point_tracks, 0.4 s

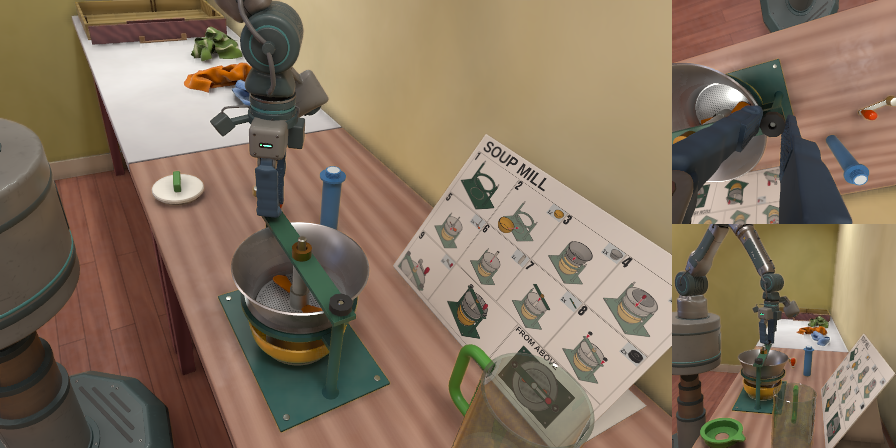R -100 -41 772, -8 79 60, 5 -60 80, 28. Camera 1413, 8 -80 -60
0: (271.9, 127.8, 0.700)
1: (269.3, 205.6, 0.753)
2: (274.0, 188.7, 0.791)

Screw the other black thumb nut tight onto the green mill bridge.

0: (277.7, 131.3, 0.696)
1: (271.8, 202.1, 0.763)
2: (283.1, 198.9, 0.772)
